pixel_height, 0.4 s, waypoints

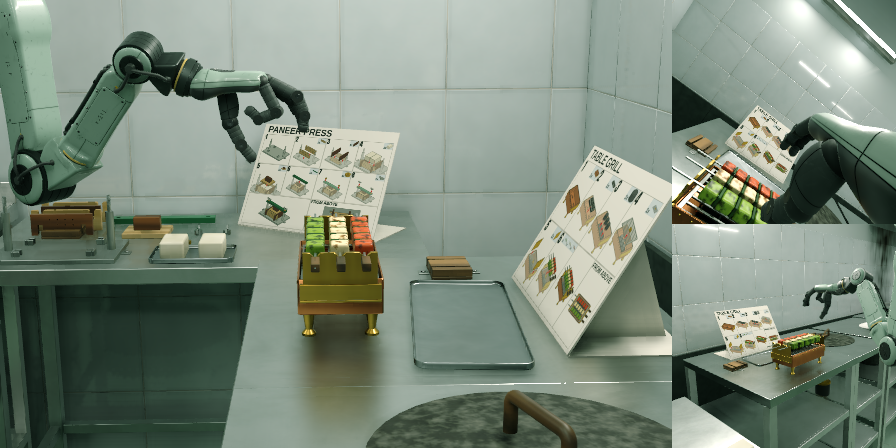R -106 219 1588, 50 87 0, 87 -50 1, 84, tips 19 5 149, 31 108 150, 8 108 150, -13 49 80. Base. Camera 529, 0 23 97, 100 1 0

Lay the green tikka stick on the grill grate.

R271131319500500500501t500500500i500500500m500500500r500500500 B500500500
